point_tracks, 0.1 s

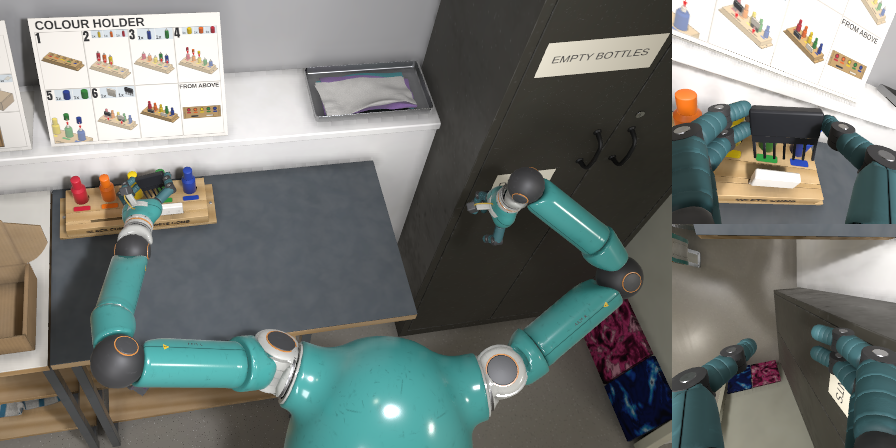R 339 -2 1621, -16 32 93, -16 -94 30, 53, tips 0 -36 145, 12 34 147, -12 34 147. L -435 -99 1650, -4 -67 74, 96 -22 -14, 65, tips 0 43 145, 12 -39 146, -12 -39 146. Base. Camera 1526, 11 -55 -83
0: (502.9, 204.1, 1.509)
1: (486.4, 237.2, 1.610)
2: (479.3, 207.4, 1.631)
3: (0.000, -0.036, 0.145)
4: (0.012, 0.034, 0.147)
5: (-0.012, 0.034, 0.147)
10: (140.5, 214.4, 1.560)
11: (165.7, 176.4, 1.644)
12: (131.9, 184.8, 1.656)
13: (0.000, 0.043, 0.145)
14: (0.012, -0.039, 0.146)
15: (-0.012, -0.039, 0.146)
base: (0.000, 0.000, 0.000)

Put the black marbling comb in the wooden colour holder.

0: (502.8, 204.1, 1.509)
1: (486.4, 237.3, 1.610)
2: (479.2, 207.3, 1.632)
3: (0.000, -0.035, 0.145)
10: (125.7, 223.1, 1.566)
11: (144.2, 183.3, 1.648)
12: (115.4, 189.9, 1.651)
13: (0.000, 0.029, 0.143)
14: (0.012, -0.027, 0.145)
15: (-0.012, -0.027, 0.145)
